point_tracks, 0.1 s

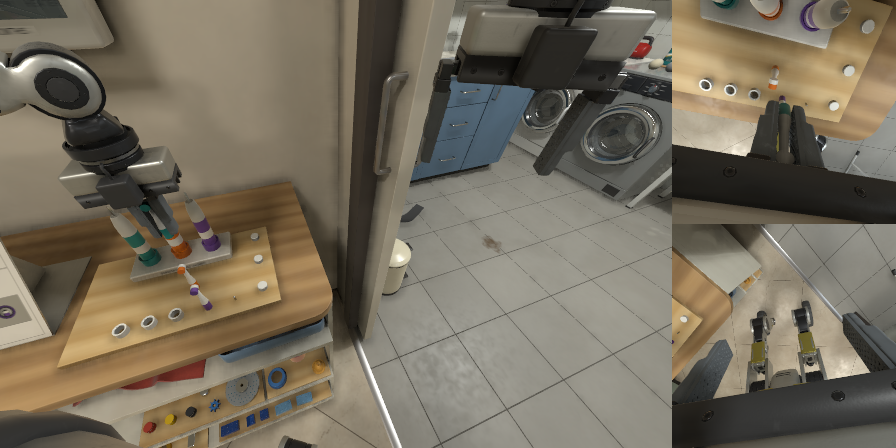R 162 -75 269, 0 71 70, 98 15 -15, 110. L -275 5 395, 1 71 70, 95 -24 23, 12. Base. Camera 1303, 0 -71 -70
0: (552.1, 8.1, 0.185)
1: (422.6, 147.7, 0.279)
2: (550.5, 160.8, 0.259)
10: (115.1, 159.4, 0.311)
11: (173.8, 223.9, 0.399)
12: (151.6, 228.7, 0.391)
base: (0.000, 0.000, 0.000)

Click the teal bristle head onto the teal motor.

0: (551.9, 8.0, 0.185)
1: (422.5, 147.7, 0.279)
2: (550.5, 160.7, 0.259)
10: (79.3, 136.5, 0.310)
11: (140.9, 207.2, 0.397)
12: (126.7, 209.9, 0.392)
